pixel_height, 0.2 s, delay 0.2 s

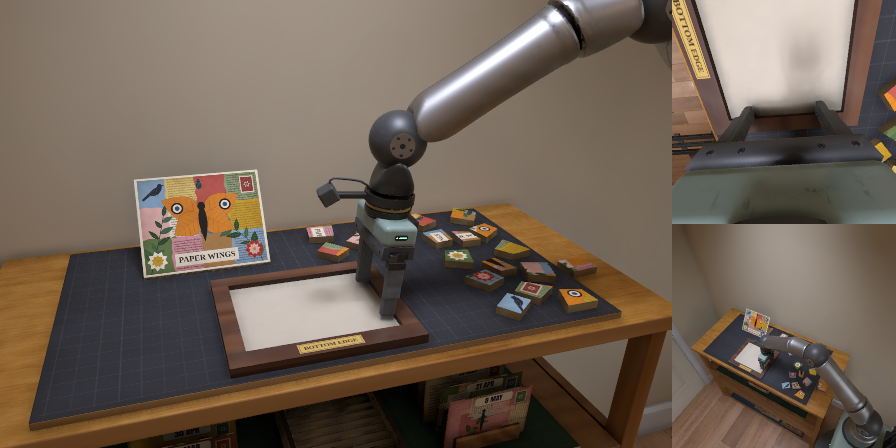R 62 414 718, -10 99 -3, -30 0 95, 90. Base. Camera 449, 1 40 92, 100 -1 0

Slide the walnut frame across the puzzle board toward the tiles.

R421282034503500491500
